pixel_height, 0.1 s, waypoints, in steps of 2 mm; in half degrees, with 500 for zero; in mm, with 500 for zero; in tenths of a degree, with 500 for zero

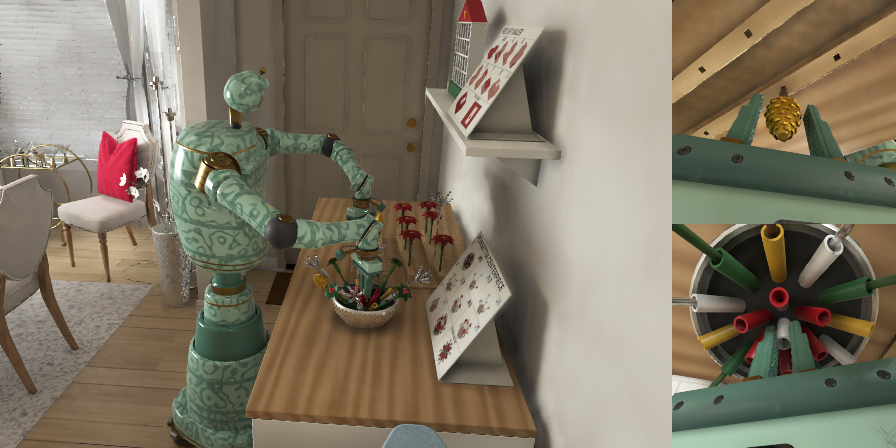R 108 785 1500, 0 100 0, -39 0 92, 15. L 107 759 1900, 0 100 0, -72 0 -70, 48. Base. Camera 1691, 1 35 94, 100 -2 0

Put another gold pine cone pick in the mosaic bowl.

R364292452500501500485 L359235466500500500481 B500500500
